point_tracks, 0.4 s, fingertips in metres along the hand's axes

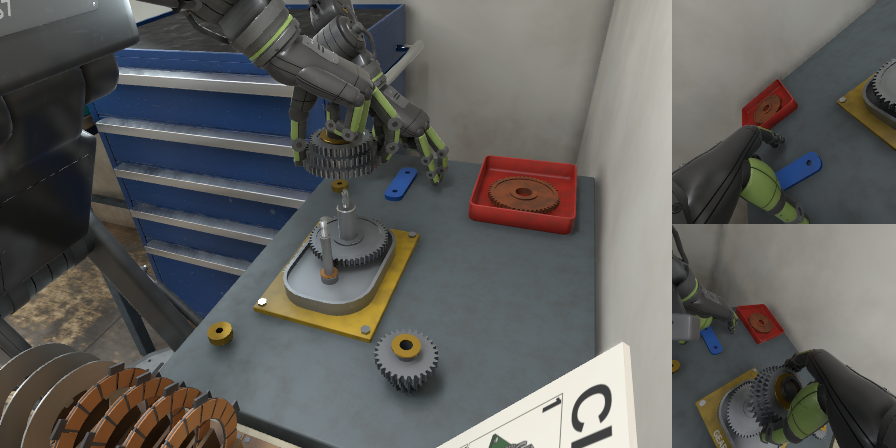R 6 -84 552, 8 82 57, 100 -8 -2, 81, tips 16 -1 125, 24 95 126, 7 94 126, -10 43 56, -22 42 51. L 109 -87 780, 7 82 56, -92 -17 36, 96, tips 15 12 123, 24 -105 125, 6 -106 125, -10 -40 66, -21 -40 59. Base. Camera 410, -8 -82 -57
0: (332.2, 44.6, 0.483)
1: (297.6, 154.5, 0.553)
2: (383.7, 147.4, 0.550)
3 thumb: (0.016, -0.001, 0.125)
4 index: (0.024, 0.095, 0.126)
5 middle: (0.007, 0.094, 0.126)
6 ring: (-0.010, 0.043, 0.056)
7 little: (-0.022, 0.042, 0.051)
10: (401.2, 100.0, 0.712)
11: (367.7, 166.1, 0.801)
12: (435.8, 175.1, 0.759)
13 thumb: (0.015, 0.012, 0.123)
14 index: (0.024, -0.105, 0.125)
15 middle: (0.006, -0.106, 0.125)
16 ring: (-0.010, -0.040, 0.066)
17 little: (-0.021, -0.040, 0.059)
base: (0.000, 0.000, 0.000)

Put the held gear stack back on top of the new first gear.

0: (335.6, 82.4, 0.506)
1: (308.4, 182.7, 0.576)
2: (379.0, 176.7, 0.574)
3 thumb: (0.018, 0.039, 0.122)
4 index: (0.022, 0.073, 0.126)
5 middle: (0.007, 0.075, 0.124)
6 ring: (-0.011, 0.042, 0.056)
7 little: (-0.021, 0.041, 0.052)
10: (401.0, 99.6, 0.711)
11: (367.5, 165.9, 0.800)
12: (435.7, 174.8, 0.758)
13 thumb: (0.016, 0.013, 0.123)
14 index: (0.024, -0.106, 0.124)
